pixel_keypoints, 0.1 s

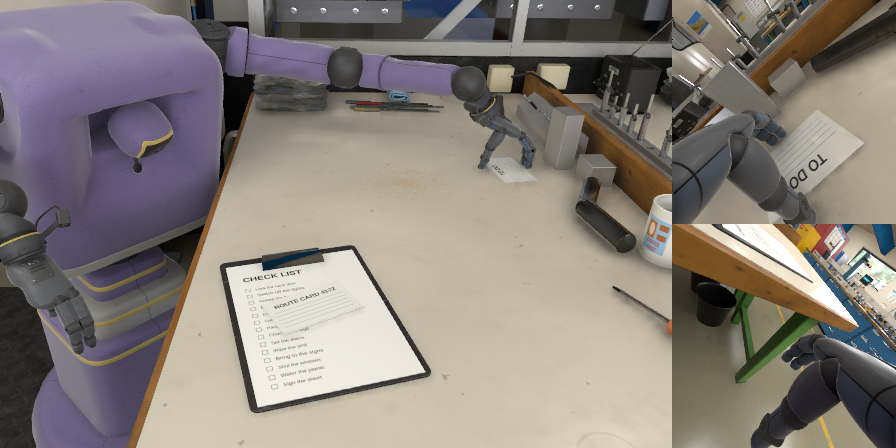R -403 152 861, -2 87 50, 72 36 -59, 83, tips 17 -11 104, 26 92 107, 7 92 107. L 375 -136 1271, 1 87 49, -99 7 -12, 83, tips 17 11 104, 26 -92 107, 7 -92 107. Camera 1361, 1 -87 -49

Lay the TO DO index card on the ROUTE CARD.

R215550500 L675329499651409500684406498t500482502i500513500m500513500
